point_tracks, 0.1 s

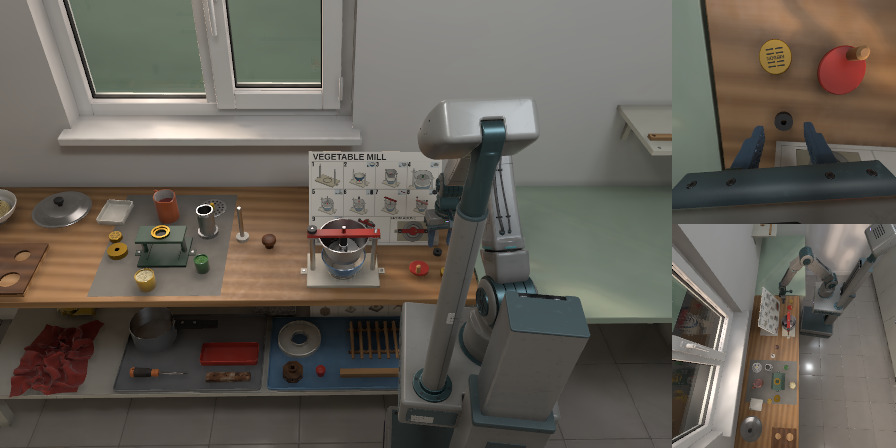R 325 56 1766, -2 75 66, -99 10 -14, 48. Base. Camera 1272, 1 -75 -67
0: (444.3, 211.4, 1.687)
1: (449.1, 239.6, 1.771)
2: (428.2, 241.8, 1.761)
base: (0.000, 0.000, 0.000)

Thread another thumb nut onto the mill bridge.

0: (443.9, 213.8, 1.696)
1: (448.7, 241.8, 1.779)
2: (427.9, 244.0, 1.770)
